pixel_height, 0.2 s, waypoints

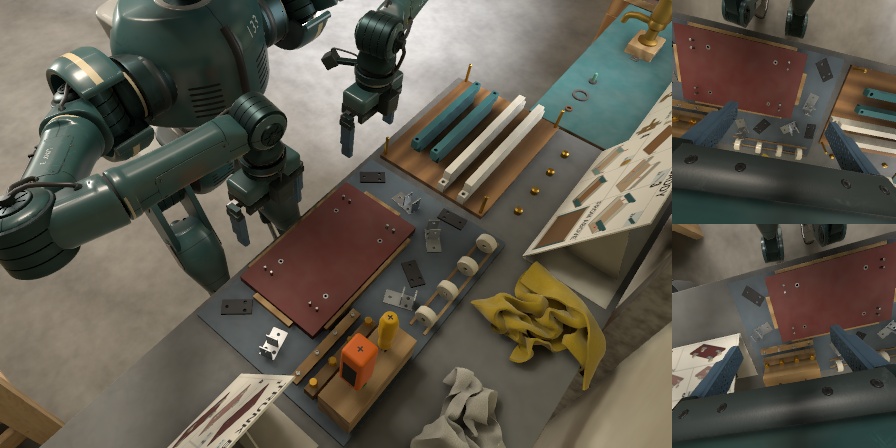R -92 695 521, 0 100 0, 66 0 76, 110. L 77 694 715, -1 100 0, 66 0 75, 110. Base. Camera 963, 2 81 59, 100 -2 0

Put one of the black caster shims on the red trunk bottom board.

R265224246500492500460 L374129261 B500500500
